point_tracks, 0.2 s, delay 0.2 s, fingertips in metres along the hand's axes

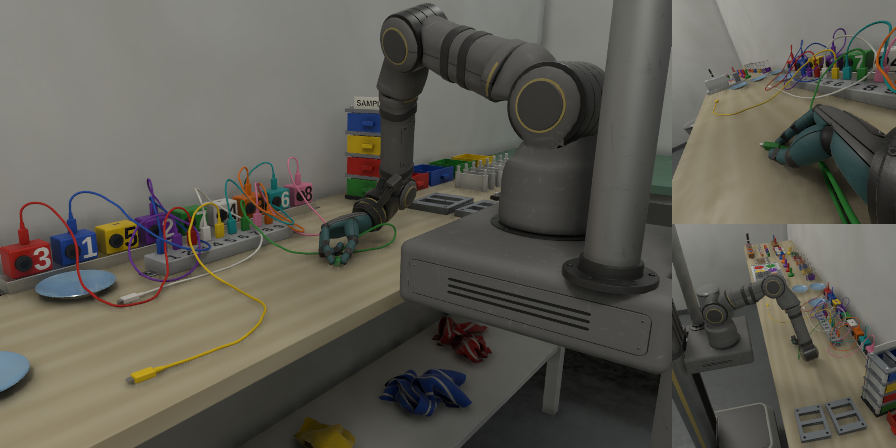R 3 58 990, -3 71 -70, -100 -2 2, 0, tips 14 30 105, 14 50 106, 6 36 62. Base. Camera 326, 0 -96 -26
0: (338.6, 208.0, 1.074)
1: (342.8, 257.8, 0.989)
2: (330.8, 257.6, 0.990)
3 thumb: (0.014, 0.030, 0.105)
4 index: (0.014, 0.050, 0.106)
5 middle: (0.006, 0.036, 0.062)
base: (0.000, 0.000, 0.000)

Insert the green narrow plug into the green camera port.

0: (338.7, 193.3, 1.066)
1: (343.2, 242.3, 0.981)
2: (331.0, 242.1, 0.982)
3 thumb: (0.014, 0.040, 0.101)
4 index: (0.015, 0.038, 0.102)
5 middle: (0.005, 0.036, 0.059)
